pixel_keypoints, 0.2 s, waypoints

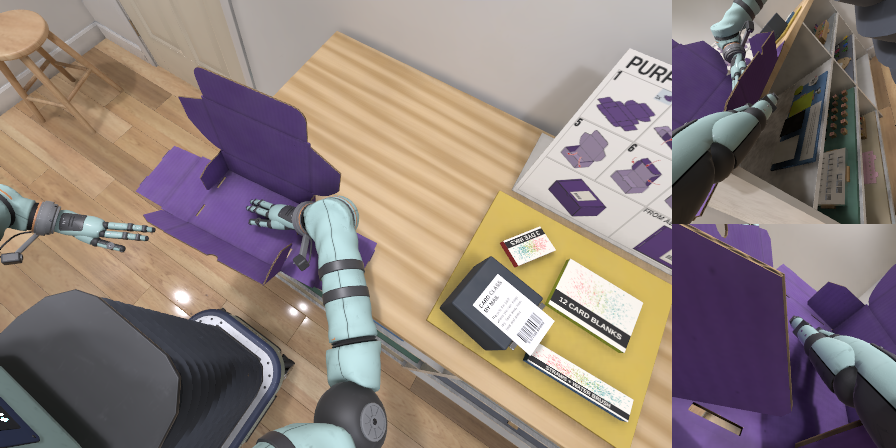R -121 16 698, -18 41 89, -79 -60 12, 23, tips 47 87 62, 22 120 82, 4 127 88. L -464 37 693, 23 36 90, -97 12 20, 25, tips 46 -87 63, 22 -120 82, 3 -129 85. Base. Camera 1440, 1 -38 -93

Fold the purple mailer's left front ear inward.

R448473520451520514440509513t500500500i500500500m499483514 L232491500280524499295520501t500500500i500500500 B500500500
